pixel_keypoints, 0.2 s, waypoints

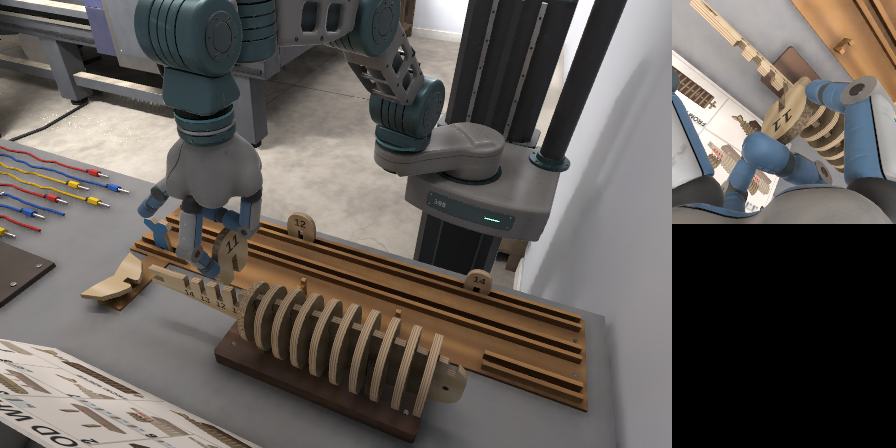R -139 27 559, -2 77 63, 92 26 -28, 84, tips 0 -126 136, 41 0 160, 0 -23 98, -38 0 159. Base. Camera 578, 3 -78 -63

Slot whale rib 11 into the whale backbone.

R380419507362521504426553506t500500500i487500497m500500501r516500495 B500500500
